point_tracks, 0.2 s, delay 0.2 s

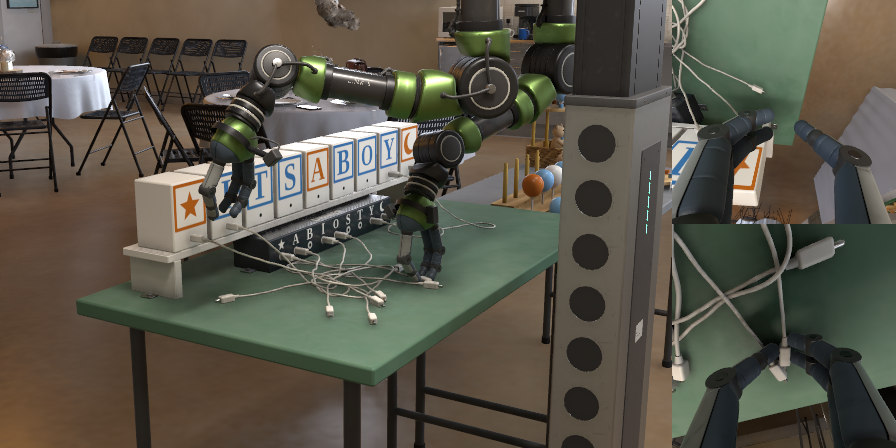R 159 94 1766, 8 98 20, 72 -20 66, 9, tips 0 -13 146, 12 12 147, -12 13 147. L -185 -26 1538, -21 90 37, -53 21 -82, 22, tips 0 20 146, 12 -19 146, -12 -19 147. Base. Camera 1328, -1 -97 -24
0: (415.9, 210.3, 1.742)
1: (415.0, 274.9, 1.757)
2: (425.2, 271.4, 1.776)
3: (0.000, -0.013, 0.146)
4: (0.012, 0.012, 0.147)
5: (-0.012, 0.013, 0.147)
10: (234.1, 138.0, 1.494)
11: (213.0, 209.6, 1.521)
12: (229.1, 204.5, 1.555)
13: (0.000, 0.020, 0.146)
14: (0.012, -0.019, 0.146)
15: (-0.012, -0.019, 0.147)
base: (0.000, 0.000, 0.000)

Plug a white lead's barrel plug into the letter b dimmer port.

0: (416.4, 211.5, 1.744)
1: (417.4, 275.5, 1.762)
2: (424.5, 272.9, 1.775)
3: (0.000, 0.000, 0.140)
4: (0.012, 0.004, 0.143)
5: (-0.012, 0.002, 0.143)
10: (234.0, 137.9, 1.494)
11: (212.9, 209.5, 1.521)
12: (229.1, 204.5, 1.556)
13: (0.000, 0.021, 0.146)
14: (0.012, -0.019, 0.147)
